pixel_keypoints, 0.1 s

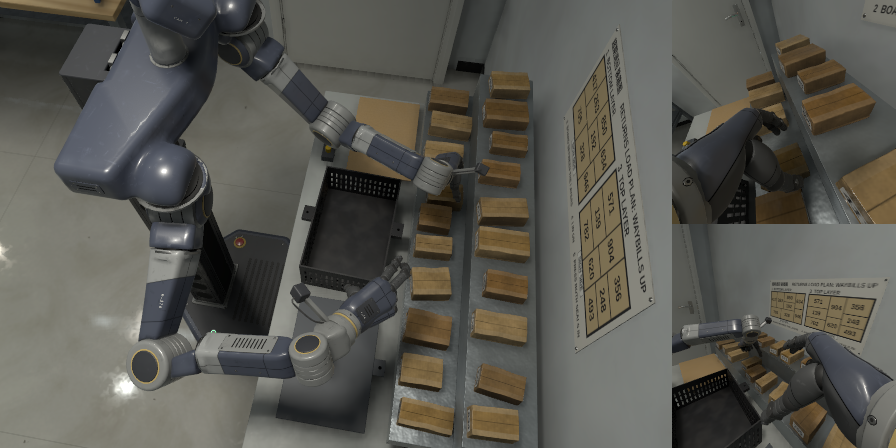R 75 103 1035, 12 -28 95, 86 -44 -24, 96, tips 15 -12 123, 23 106 124, 6 106 125, -10 40 66, -21 39 60. L 316 -108 1360, 38 48 79, -11 87 -47, 76, tips 15 -1 124, 24 -92 126, 7 -92 125, -10 -40 66, -22 -39 59. Base. Camera 1312, 0 -47 -88

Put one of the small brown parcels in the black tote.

R533614500t500500500i499500500m499500500r500500500l500500500 L610402510620462510620420507t500500500i500500500m500500500r500500500l500500500 B500500500
